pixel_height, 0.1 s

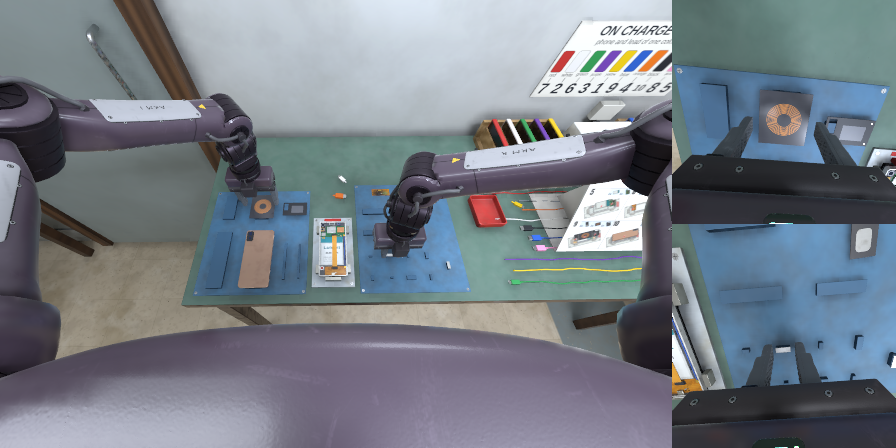R 143 635 275, 1 100 0, 100 -1 3, 27. L -215 621 429, 0 100 0, 100 0 2, 78. Base. Head 0 60. Camera 658, 0 87 49, 100 0 0

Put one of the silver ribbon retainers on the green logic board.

R390252020 L259200037 B500500500
